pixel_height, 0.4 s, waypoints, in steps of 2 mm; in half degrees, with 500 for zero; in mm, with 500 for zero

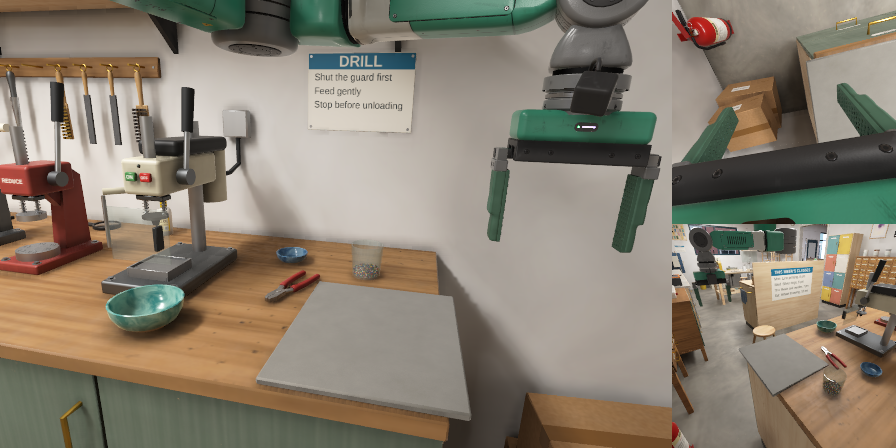R 230 110 385, 0 100 0, -97 0 22, 110. Camera 1239, 1 26 96, 100 -3 0

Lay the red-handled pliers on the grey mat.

R540323513500500500500
